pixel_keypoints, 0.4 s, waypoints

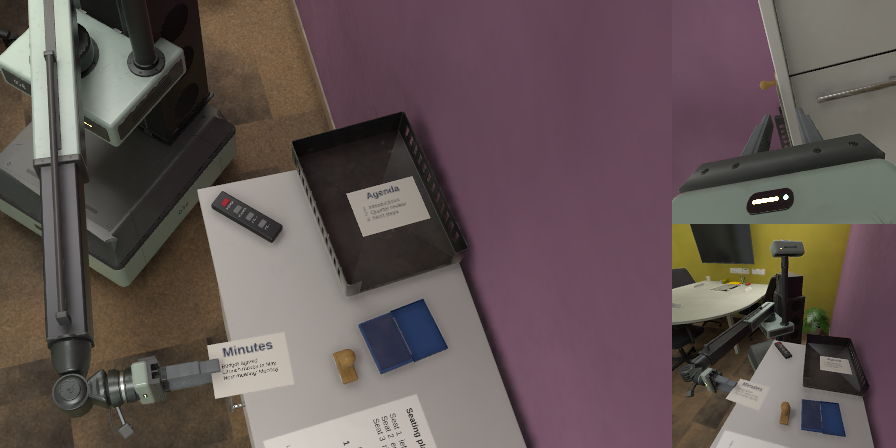R -227 273 1629, 98 -15 15, -6 47 88, 40. Camera 1579, 6 -47 -88

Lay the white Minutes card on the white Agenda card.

R323731502386707502388722501
